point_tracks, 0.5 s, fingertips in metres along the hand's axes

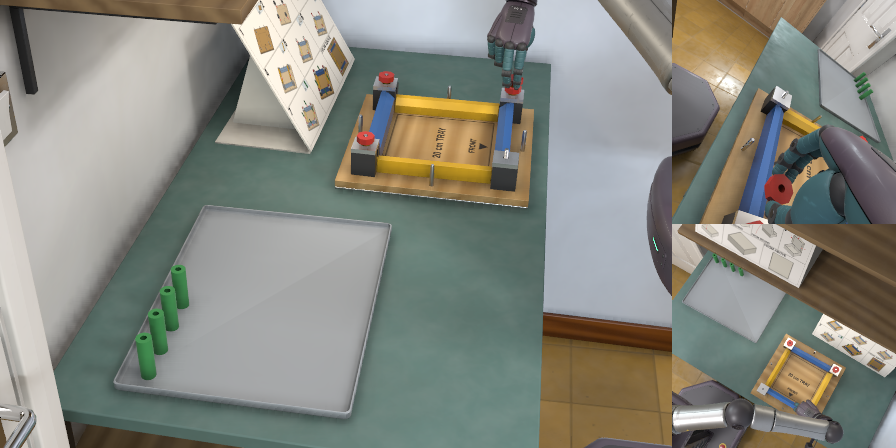R 339 -277 1855, 0 83 56, -37 52 -77, 24, tips 15 27 124, 23 65 125, 6 65 125, -10 43 56, -22 42 51. Base. Camera 1755, 0 -82 -57
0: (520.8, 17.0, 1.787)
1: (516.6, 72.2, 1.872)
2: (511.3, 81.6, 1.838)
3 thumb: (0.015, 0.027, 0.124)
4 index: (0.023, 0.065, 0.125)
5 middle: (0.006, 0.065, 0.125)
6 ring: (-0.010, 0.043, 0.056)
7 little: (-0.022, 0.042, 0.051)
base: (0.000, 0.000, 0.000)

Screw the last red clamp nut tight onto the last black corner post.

0: (521.0, 16.7, 1.785)
1: (515.9, 73.5, 1.864)
2: (512.5, 79.6, 1.843)
3 thumb: (0.016, 0.043, 0.120)
4 index: (0.022, 0.058, 0.123)
5 middle: (0.006, 0.057, 0.122)
base: (0.004, 0.130, -0.002)
